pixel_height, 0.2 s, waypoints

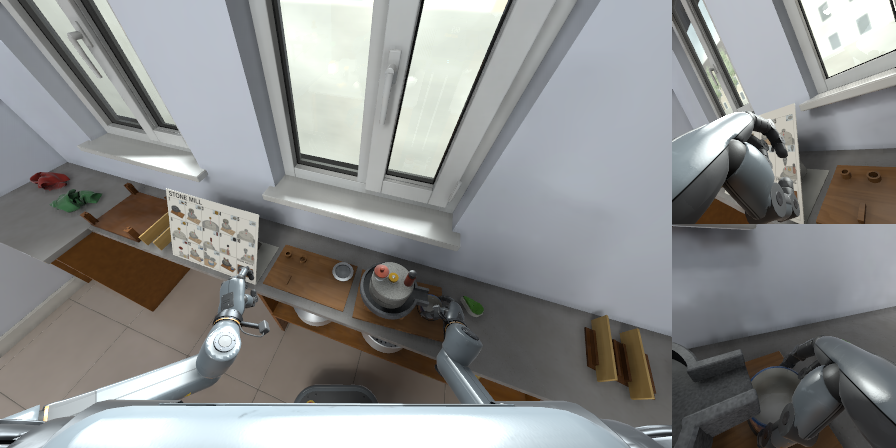R 347 801 285, -32 84 44, 86 6 51, 51, tips 17 1 124, 28 91 125, 6 45 63, -14 43 56. L -253 638 295, 9 81 57, 37 51 -78, 13, tips 17 -26 108, 26 -67 109, 6 -44 75, -13 -40 67. Base. Head 0 50. Camera 849, 0 77 64, 100 0 0

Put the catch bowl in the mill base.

R432307046500500500504t499497500i500503500m500500500r500500500 L252284211500501500501t500501500i500500500m500500499r500500499 B500500501 E501500
